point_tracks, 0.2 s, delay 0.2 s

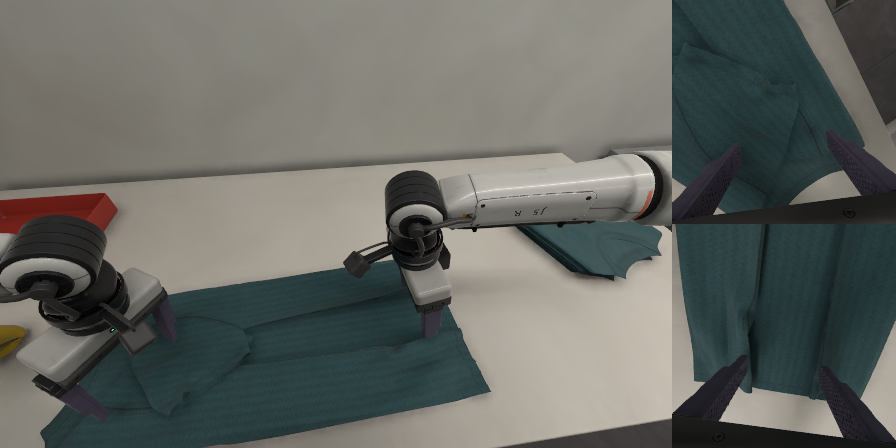R 150 147 488, 24 65 72, -17 -70 70, 92. L -308 223 411, -19 75 64, -33 56 -76, 110. Base. Head 0 45. Camera 1307, 0 -71 -71
0: (415.0, 268.4, 0.402)
1: (429.5, 333.2, 0.448)
2: (406.0, 277.4, 0.527)
10: (109.5, 328.8, 0.335)
11: (93.7, 413.3, 0.362)
12: (170.2, 330.4, 0.460)
base: (0.000, 0.000, 0.000)
head: (0.001, 0.786)

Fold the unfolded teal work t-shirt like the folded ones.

0: (396.9, 273.5, 0.403)
1: (421.1, 341.3, 0.442)
2: (395.6, 275.9, 0.533)
10: (108.0, 325.2, 0.347)
11: (87.3, 411.8, 0.368)
12: (151.0, 320.2, 0.475)
head: (0.000, 0.786)
